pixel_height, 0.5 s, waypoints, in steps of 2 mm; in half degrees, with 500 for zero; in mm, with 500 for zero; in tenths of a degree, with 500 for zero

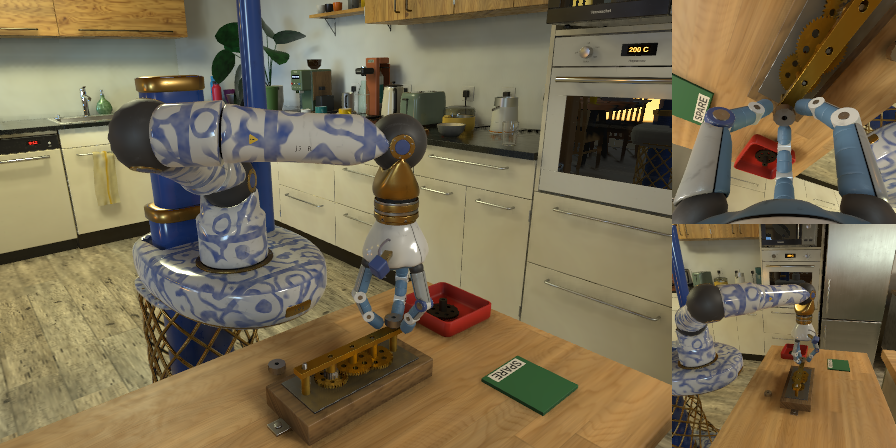R 76 352 635, 0 100 0, -65 0 76, 30, tips 0 -23 146, 20 12 146, -20 12 146. Base. Camera 1288, -1 31 95, 100 2 0

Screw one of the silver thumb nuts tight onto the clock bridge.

R393316468500502500491t500505500i496498500m503497500 B500500500
